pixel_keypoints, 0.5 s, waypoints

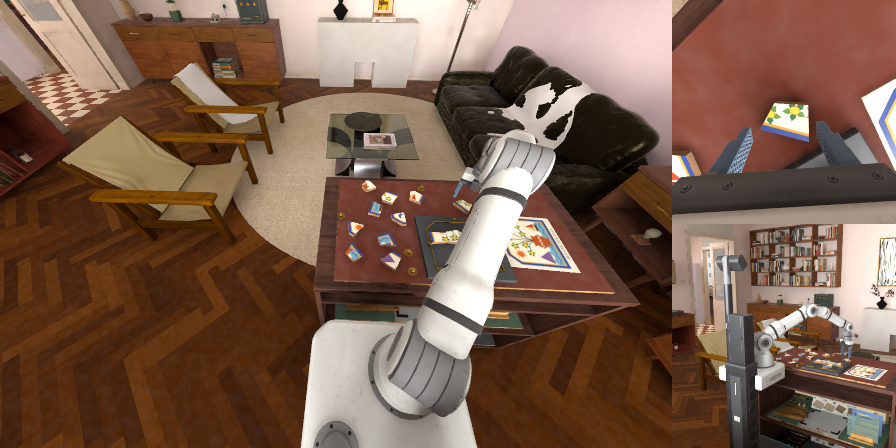R 529 -105 909, 0 62 78, 83 44 -35, 75. Base. Head 3 52. Camera 1530, 0 -62 -78

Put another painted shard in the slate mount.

R639435530614461527637475528 B500500500
